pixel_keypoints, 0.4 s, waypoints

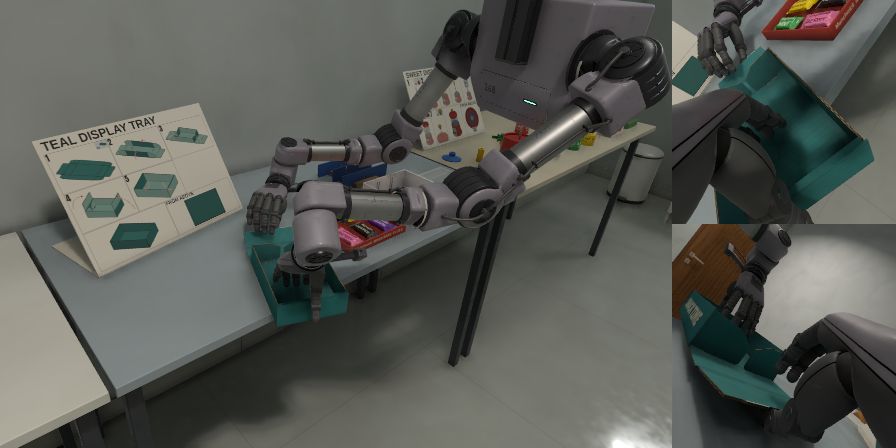R -157 18 1145, -12 96 -25, -4 -26 -97, 38, tips 15 20 125, 23 73 125, 5 74 125, -13 73 122, -34 74 110. L -56 145 941, -4 88 47, 29 46 -84, 96, tips 15 12 123, 26 -106 124, 5 -106 125, -16 -106 122, -40 -101 104. Base. Camera 1378, 6 -87 -49

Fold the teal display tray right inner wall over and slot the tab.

R442440499437513496432505503t500500500i500500500m500500500r500500500l500500500 L470525509478629506463580506t500500500i500501500m500500500r500501500l500500500 B500500500
